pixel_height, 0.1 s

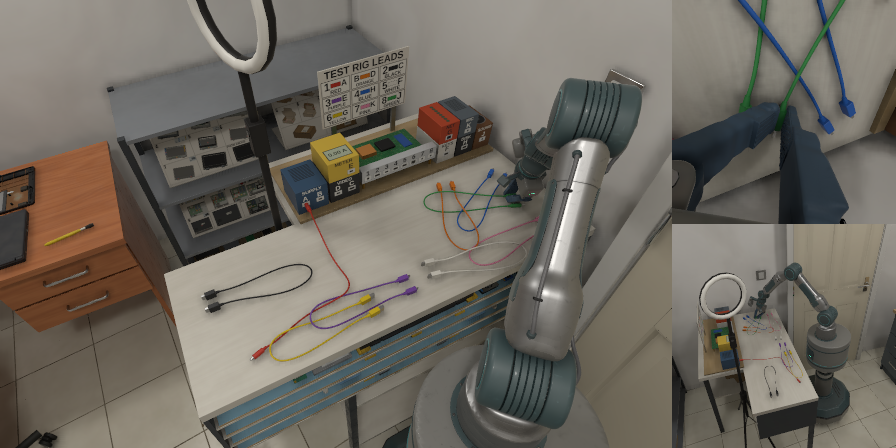R 457 861 897, -1 93 37, -5 -37 93, 8. Base. Camera 873, -4 73 68, 100 6 0

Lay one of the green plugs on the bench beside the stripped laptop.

R510189022500500500498 B500500500
